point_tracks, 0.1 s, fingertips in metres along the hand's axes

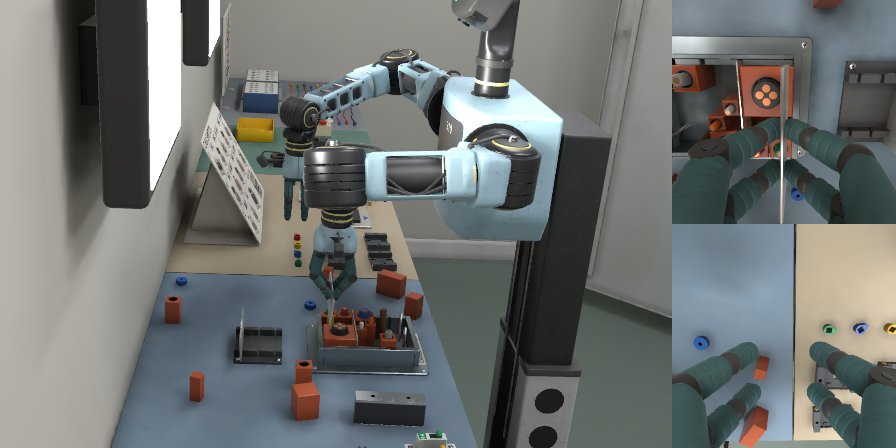R -90 -31 1931, -6 93 36, -5 -36 93, 37, tips 19 -27 131, 19 27 131, -19 27 131, -19 -27 131. L -9 123 1649, -7 93 36, -100 -5 -8, 0, tips 18 6 130, 19 -7 131, -19 -7 130, -19 6 130. Base. Camera 1722, 6 -93 -36
0: (297.2, 157.8, 1.888)
1: (295.1, 213.6, 1.904)
2: (294.8, 204.7, 1.957)
3 thumb: (0.019, -0.027, 0.131)
4 index: (0.019, 0.027, 0.131)
5 middle: (-0.019, 0.027, 0.131)
6 ring: (-0.019, -0.027, 0.131)
10: (335.0, 229.2, 1.606)
11: (325.2, 287.1, 1.649)
12: (335.6, 287.5, 1.650)
13 thumb: (0.018, 0.006, 0.130)
14 index: (0.019, -0.007, 0.131)
15 middle: (-0.019, -0.007, 0.130)
16 ring: (-0.019, 0.006, 0.130)
base: (0.000, 0.000, 0.000)

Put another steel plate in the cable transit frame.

0: (297.2, 157.8, 1.888)
1: (295.0, 213.6, 1.904)
2: (294.7, 204.7, 1.957)
5 middle: (-0.019, 0.026, 0.131)
6 ring: (-0.019, -0.027, 0.130)
10: (377.9, 230.9, 1.613)
11: (367.6, 288.6, 1.655)
12: (378.1, 288.9, 1.657)
13 thumb: (0.018, -0.014, 0.119)
14 index: (0.019, 0.024, 0.111)
15 middle: (-0.019, 0.020, 0.112)
16 ring: (-0.019, -0.023, 0.111)
